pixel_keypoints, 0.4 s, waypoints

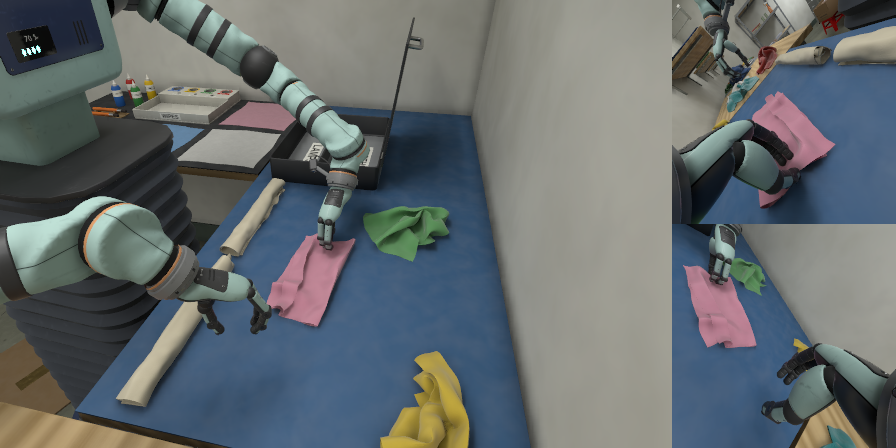R -136 138 539, 2 81 58, 98 -12 13, 34, tips 13 16 104, 18 63 105, 4 63 105. L -16 35 839, -1 84 55, 27 -53 81, 12, tips 13 -28 103, 18 -52 104, 4 -54 104. Base. Camera 527, 0 -81 -58

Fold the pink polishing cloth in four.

R384551500378655500421645501t500500500i500499500m500500500 L491451498493521494490530502t500492498i500504500m500502500 B500500500
